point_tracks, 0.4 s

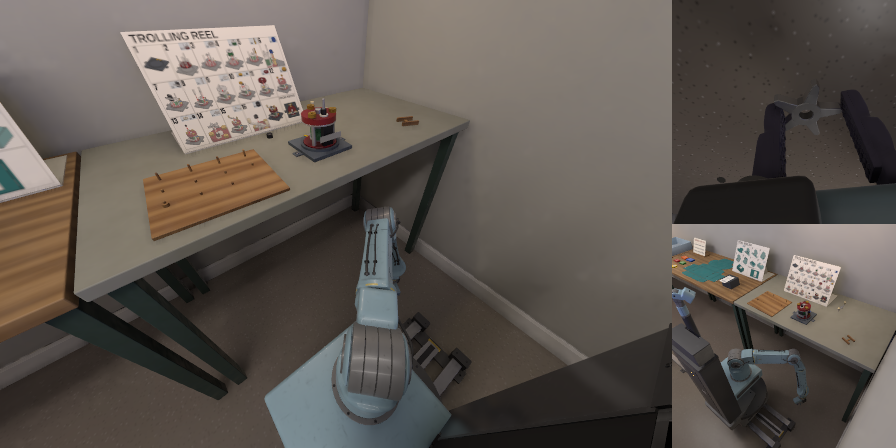R 255 318 1114, 0 71 70, 21 68 -70, 39. Base. Camera 1113, 0 -71 -70
0: (390.5, 273.4, 1.030)
1: (384.2, 281.7, 1.134)
2: (388.6, 292.2, 1.093)
base: (0.000, 0.000, 0.000)

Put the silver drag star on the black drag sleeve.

0: (411.5, 278.9, 0.992)
1: (403.3, 287.9, 1.093)
2: (407.8, 297.2, 1.058)
